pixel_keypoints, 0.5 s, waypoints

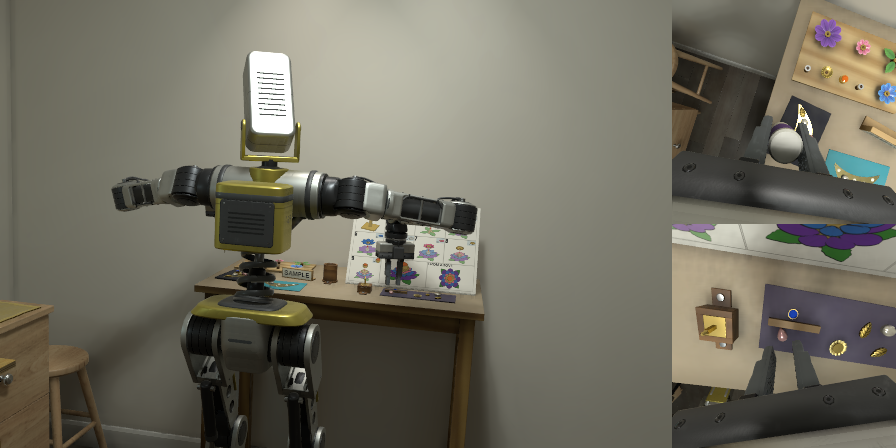R 175 176 2032, -6 99 14, 98 3 19, 22. L -365 31 2183, -2 86 51, 99 7 -9, 30. Base. Camera 492, 5 -99 -14

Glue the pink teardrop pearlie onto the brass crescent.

R557538502548595502561595502 L387465500396513500384512500 B500500500
